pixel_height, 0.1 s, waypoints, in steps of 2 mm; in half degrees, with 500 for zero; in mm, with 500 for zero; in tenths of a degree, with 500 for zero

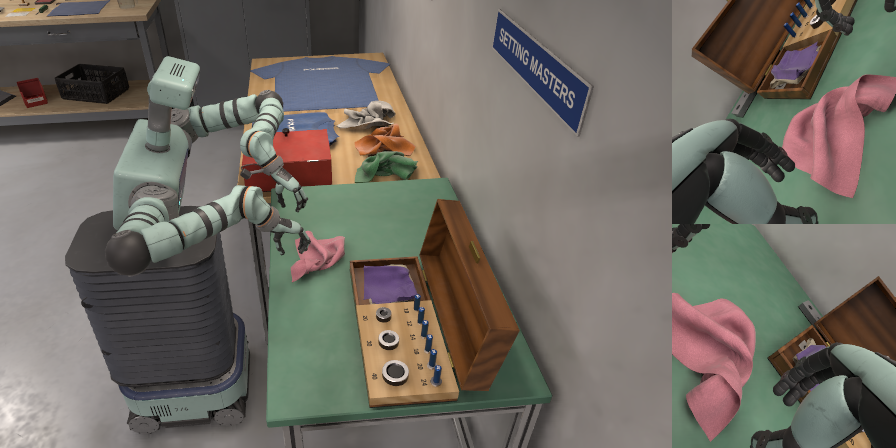R -133 879 1063, 0 100 0, 96 0 26, 34, tips 12 16 104, 18 63 105, 4 63 105. L -148 880 1262, 0 100 0, -92 0 38, 35, tips 13 -16 104, 18 -63 105, 3 -63 105. Base. Camera 1847, -1 60 80, 100 2 0

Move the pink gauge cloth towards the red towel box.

R291249483500504501495t500503500i500497500m500499500 L290206482500499501495t500498500i500502500m500502500 B500500500
